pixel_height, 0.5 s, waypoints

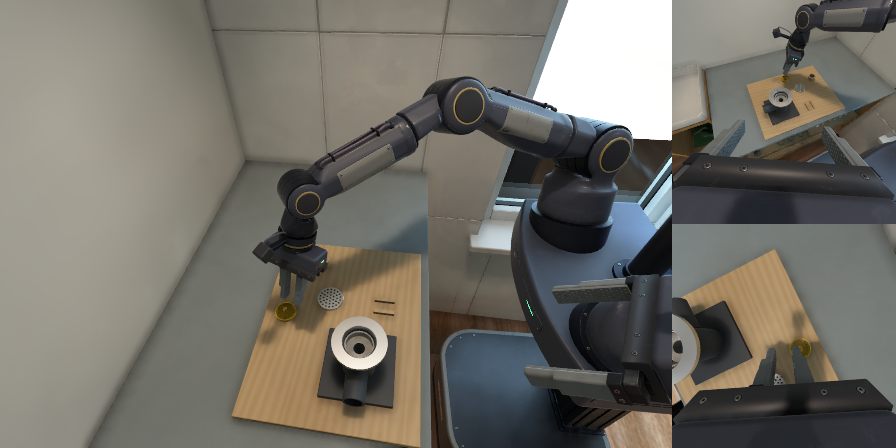R -110 624 416, -16 95 -27, -86 0 50, 22. L 223 379 198, -62 68 39, 58 6 82, 110. Camera 735, -3 71 70, 100 4 0

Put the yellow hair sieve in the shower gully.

R282297068492505504500 L554332355500500500500
